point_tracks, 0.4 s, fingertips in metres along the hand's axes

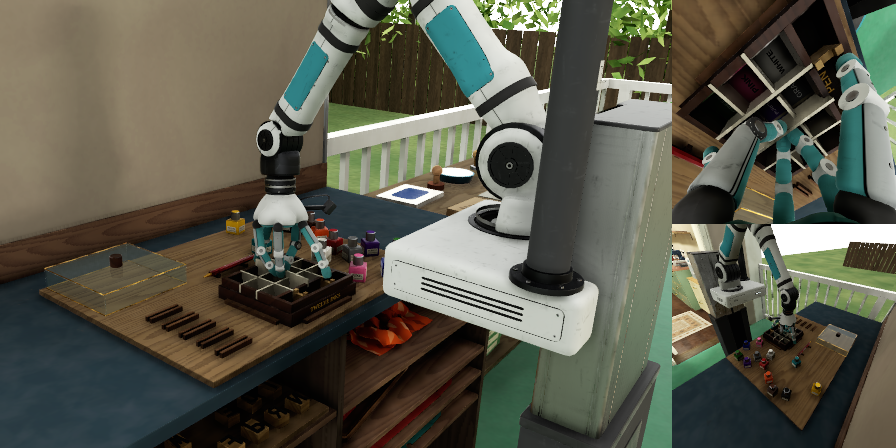R -107 87 1281, 0 98 18, -62 14 -77, 2, tips 0 -8 146, 90 -29 145, 6 7 148, -6 7 148, -95 -31 143. Base. Camera 560, 4 -95 -32
0: (279.7, 206.8, 1.260)
1: (284.2, 266.1, 1.290)
2: (276.6, 268.2, 1.273)
3 thumb: (0.000, -0.008, 0.146)
4 index: (0.090, -0.029, 0.145)
5 middle: (0.006, 0.007, 0.148)
6 ring: (-0.006, 0.007, 0.148)
7 little: (-0.095, -0.031, 0.143)
base: (0.000, 0.000, 0.000)

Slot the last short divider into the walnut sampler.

0: (277.8, 214.3, 1.264)
1: (283.9, 273.1, 1.294)
2: (276.7, 275.3, 1.279)
3 thumb: (0.000, 0.001, 0.140)
5 middle: (-0.003, -0.003, 0.139)
6 ring: (0.002, -0.002, 0.140)
7 little: (-0.100, -0.032, 0.140)
